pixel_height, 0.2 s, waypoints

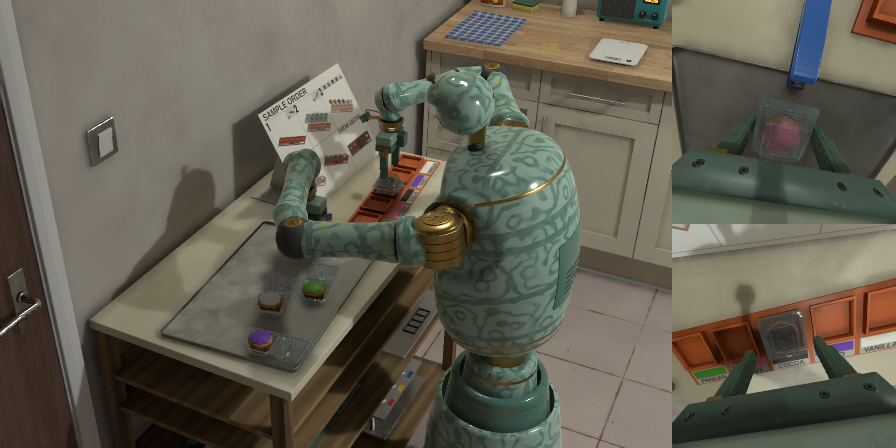R 139 1194 2227, 0 100 -1, 39 1 92, 79. L -92 1240 1941, 0 100 1, 91 1 -41, 74. Base. Camera 1275, 0 53 85, 100 1 0

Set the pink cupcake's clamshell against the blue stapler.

R389167081 L306233034500500500497
